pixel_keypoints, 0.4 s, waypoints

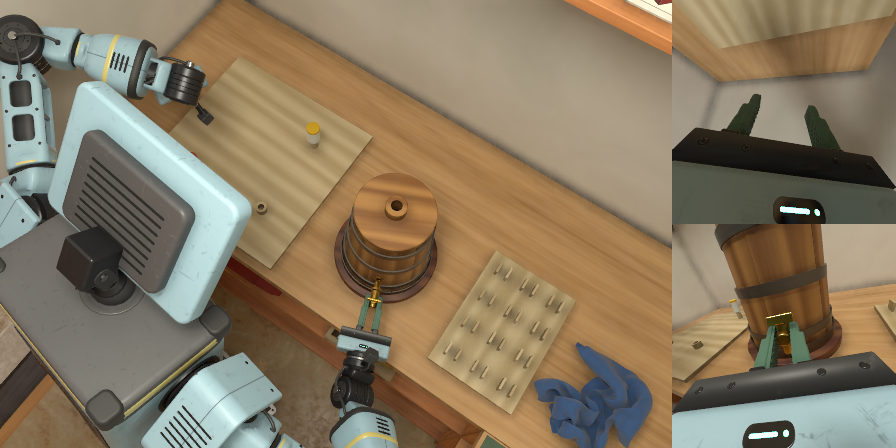R 84 173 1361, 24 -90 36, 97 22 -8, 17. L -368 -319 1404, -33 -21 92, -87 44 -21, 62. Base. Camera 2292, 0 -37 -93

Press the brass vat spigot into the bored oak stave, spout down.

R525685503533605503542609504 L345292500323302500356281500 B500500500
